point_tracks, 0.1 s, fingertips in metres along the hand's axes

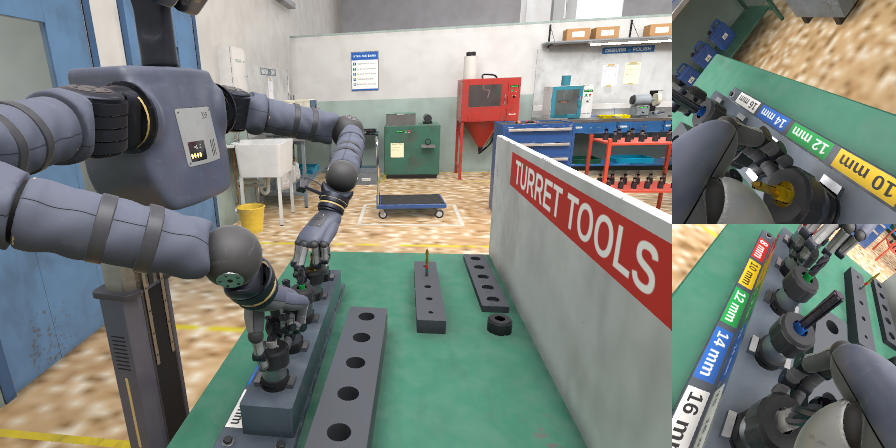R -96 194 669, 3 96 29, 33 -28 90, 42, tips 16 17 124, 24 75 125, 6 75 125, -10 42 56, -22 41 51. L -50 106 951, 4 96 29, 56 -26 78, 56, tips 15 -11 124, 23 -83 126, 6 -82 125, -10 -40 66, -21 -39 59. Base. Camera 494, -4 -96 -29
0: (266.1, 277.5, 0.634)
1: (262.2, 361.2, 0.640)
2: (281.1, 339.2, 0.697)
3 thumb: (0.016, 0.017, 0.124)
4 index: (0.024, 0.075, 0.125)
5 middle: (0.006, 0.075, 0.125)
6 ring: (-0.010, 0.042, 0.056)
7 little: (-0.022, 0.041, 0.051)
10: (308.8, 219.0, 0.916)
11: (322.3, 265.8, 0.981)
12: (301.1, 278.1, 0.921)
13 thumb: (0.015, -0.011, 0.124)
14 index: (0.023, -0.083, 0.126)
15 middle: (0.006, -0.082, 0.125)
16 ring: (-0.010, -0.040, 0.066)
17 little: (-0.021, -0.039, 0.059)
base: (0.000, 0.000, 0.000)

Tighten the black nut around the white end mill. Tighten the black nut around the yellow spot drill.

0: (267.0, 277.6, 0.634)
1: (261.1, 357.0, 0.651)
2: (283.9, 342.9, 0.686)
3 thumb: (0.017, 0.039, 0.120)
4 index: (0.023, 0.064, 0.123)
5 middle: (0.006, 0.064, 0.123)
6 ring: (-0.010, 0.044, 0.056)
7 little: (-0.022, 0.042, 0.051)
10: (308.8, 219.0, 0.917)
11: (316.6, 265.3, 0.987)
12: (306.1, 278.9, 0.916)
16 ring: (-0.010, -0.040, 0.065)
